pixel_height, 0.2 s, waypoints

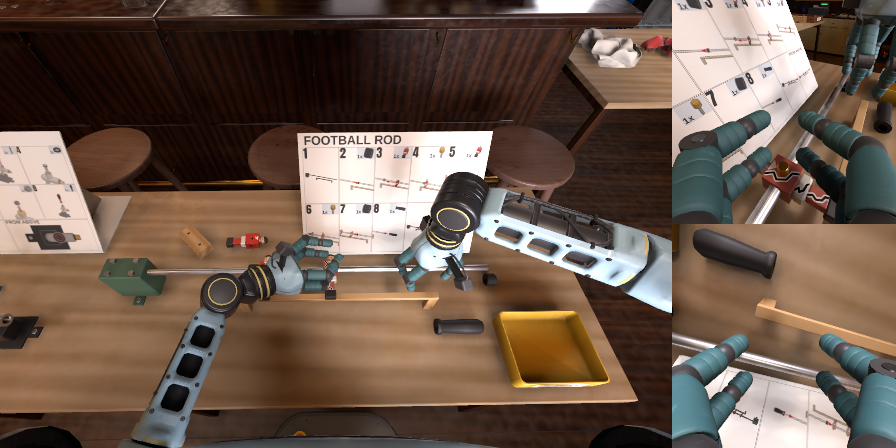R 177 562 281, 0 100 0, -95 0 -31, 58, tips 19 -37 131, 19 37 131, -19 37 131, -19 -37 131. L -13 556 313, 82 28 51, 53 0 -85, 22, tips 19 19 131, 19 -19 131, -19 -19 131, -19 19 131. Base. Head 0 54. Camera 691, 0 82 58, 100 0 0

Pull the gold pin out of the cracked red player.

R406274130500526500499t500500500i500500500m500500500r500500500 L329256135500500500501t500500500i500500500m500500500r500500500 B500500500 E500499
